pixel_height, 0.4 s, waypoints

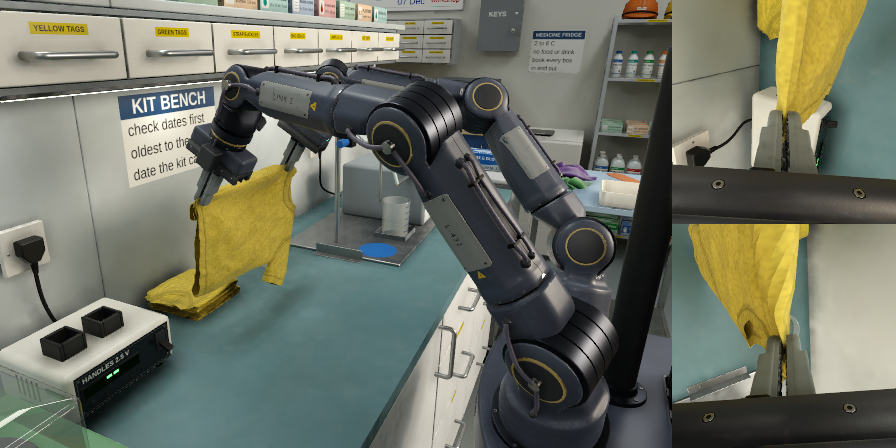R -109 260 1143, -45 86 22, -78 -50 37, 4. L -237 261 880, -45 86 22, 78 50 -38, 3. Base. Camera 567, 0 33 94, 100 -1 0

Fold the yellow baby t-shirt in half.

R284159316502500503498 L199190316501500504499
